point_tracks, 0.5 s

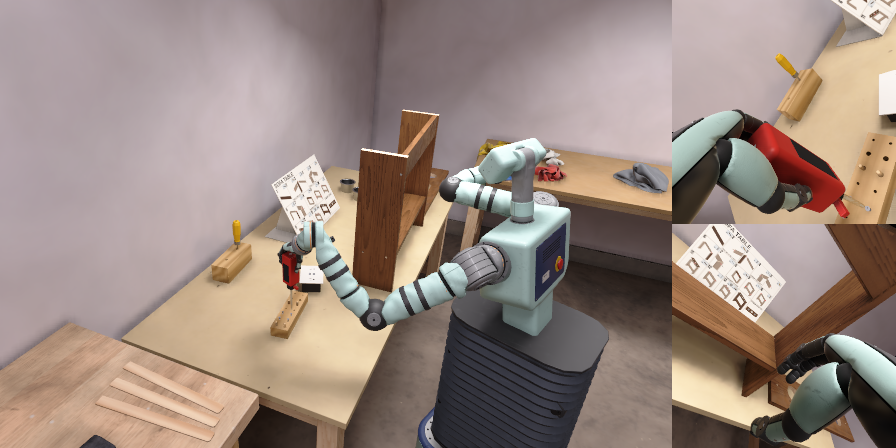R 559 -142 1936, -23 76 61, -70 -56 45, 50, tips 12 8 104, 18 70 105, 3 70 106. L -141 134 1495, -9 84 53, 73 42 -54, 37, tips 12 -16 105, 17 -67 106, 3 -65 106. Base. Camera 1787, 4 -88 -47
0: (483.2, 164.0, 1.863)
1: (478.1, 193.0, 1.920)
2: (464.1, 184.0, 1.951)
3: (0.012, 0.008, 0.104)
4: (0.018, 0.070, 0.105)
5: (0.003, 0.070, 0.106)
10: (292.1, 233.8, 1.431)
11: (296.6, 269.4, 1.479)
12: (284.4, 260.9, 1.510)
13: (0.012, -0.016, 0.105)
14: (0.017, -0.067, 0.106)
15: (0.003, -0.065, 0.106)
base: (0.000, 0.000, 0.000)

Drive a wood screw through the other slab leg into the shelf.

0: (483.2, 164.0, 1.863)
1: (478.2, 193.0, 1.920)
2: (464.1, 184.0, 1.951)
3: (0.013, 0.007, 0.104)
10: (292.4, 237.0, 1.436)
11: (295.2, 271.3, 1.488)
12: (286.1, 264.9, 1.511)
13: (0.013, -0.043, 0.097)
14: (0.017, -0.064, 0.106)
15: (0.004, -0.050, 0.102)
